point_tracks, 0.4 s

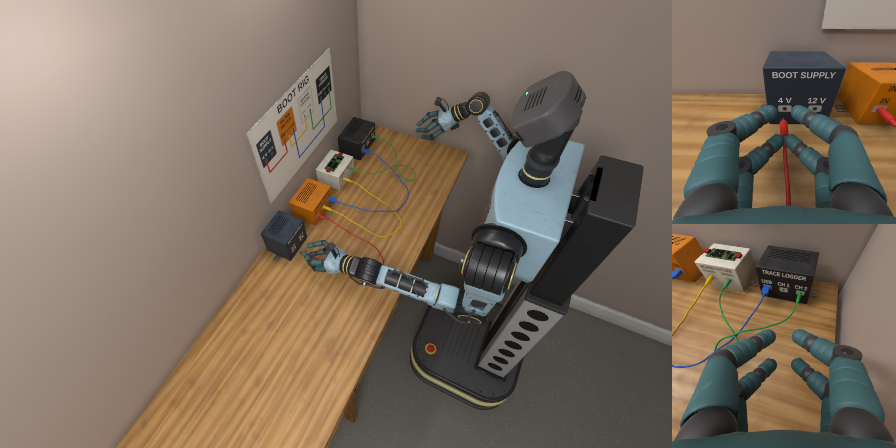R 325 -354 1459, -71 24 66, 24 -80 55, 16, tips 19 -16 131, 19 16 131, -19 16 131, -19 -16 131. L -85 95 1262, -83 -20 53, 48 -73 49, 14, tips 19 15 132, 19 -15 131, -19 -7 131, -19 8 132. Base. Camera 1945, -8 -59 -80
0: (450.5, 115.3, 1.380)
1: (420.9, 132.0, 1.449)
2: (422.0, 125.7, 1.469)
3: (0.019, -0.016, 0.131)
4: (0.019, 0.016, 0.131)
5: (-0.019, 0.016, 0.131)
6: (-0.019, -0.016, 0.131)
10: (339.7, 261.5, 1.199)
11: (311.7, 248.4, 1.270)
12: (306.3, 256.3, 1.254)
13: (0.019, 0.015, 0.132)
14: (0.019, -0.015, 0.131)
15: (-0.019, -0.007, 0.131)
16: (-0.019, 0.008, 0.132)
base: (0.000, 0.000, 0.000)

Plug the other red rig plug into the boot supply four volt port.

0: (450.4, 115.3, 1.381)
1: (420.9, 132.0, 1.450)
2: (422.0, 125.7, 1.469)
5: (-0.019, 0.017, 0.131)
6: (-0.019, -0.017, 0.131)
10: (336.5, 262.2, 1.206)
11: (309.1, 247.5, 1.276)
12: (303.5, 255.2, 1.260)
15: (-0.019, 0.003, 0.127)
16: (-0.019, -0.002, 0.127)
